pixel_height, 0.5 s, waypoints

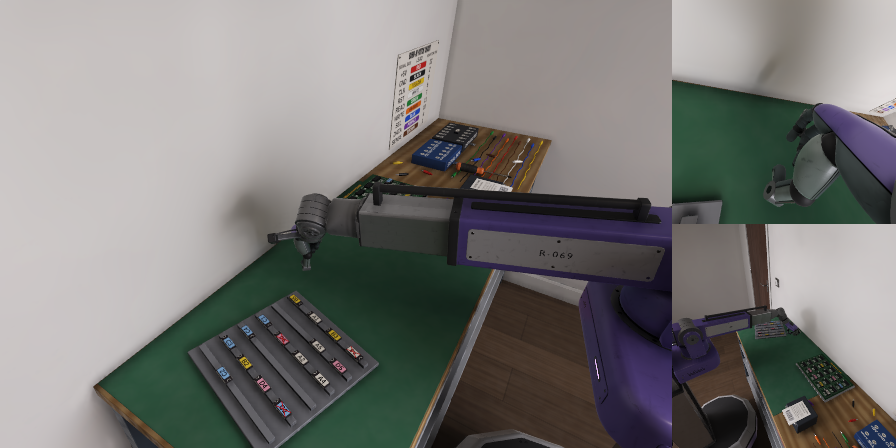R -73 610 755, 3 100 2, -25 -1 97, 18, tips 17 22 105, 17 74 105, 6 36 86, -9 31 78, -18 32 70. Base. Camera 654, 1 55 83, 100 -2 0

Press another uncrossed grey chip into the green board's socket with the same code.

R249311044500460498499t499500499i500499499m500500500r500500499l500500500 B500500500
